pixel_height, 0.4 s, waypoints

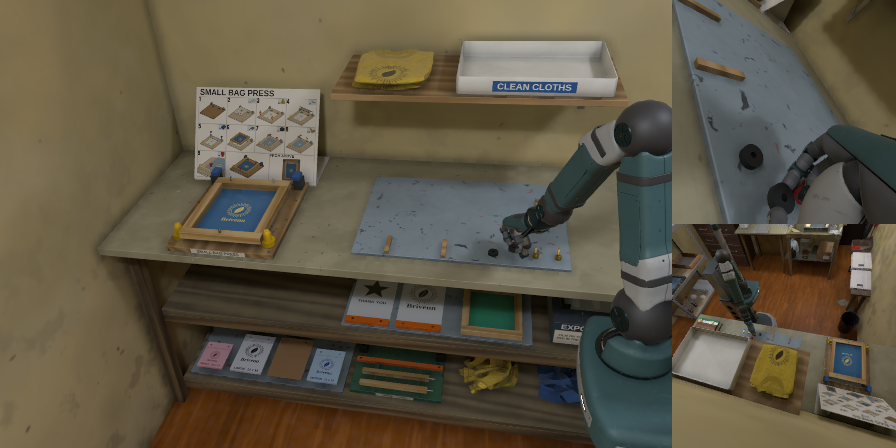R 385 980 1244, 5 100 7, -35 -4 94, 10, tips 17 28 106, 18 63 107, 6 44 70. Base. Camera 1004, -4 57 82, 100 7 0

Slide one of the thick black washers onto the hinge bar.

R501222079518498506490t501502499i501495499m500500496 B500500500
